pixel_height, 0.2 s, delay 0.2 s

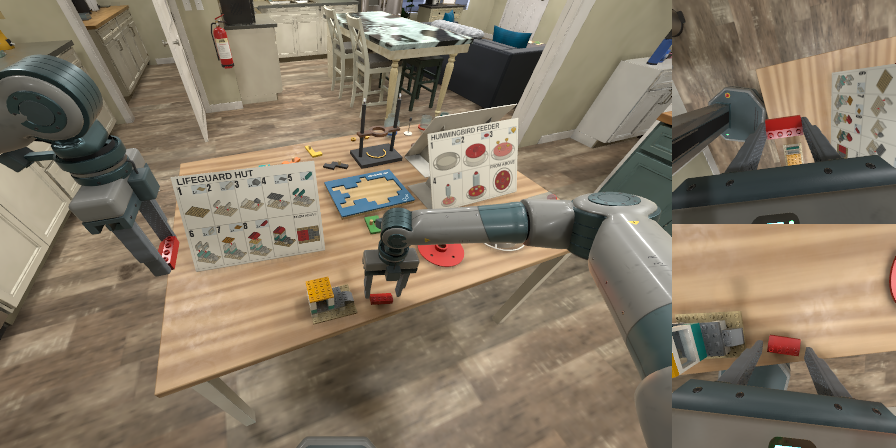R 133 669 396, 0 100 -1, 100 0 7, 78. L -302 364 294, 0 100 0, -27 0 96, 63. Base. Head 0 45. Camera 712, 0 71 71, 100 0 0

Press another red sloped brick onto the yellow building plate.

R380296015501500500500 L163251348500500500490 B500500500
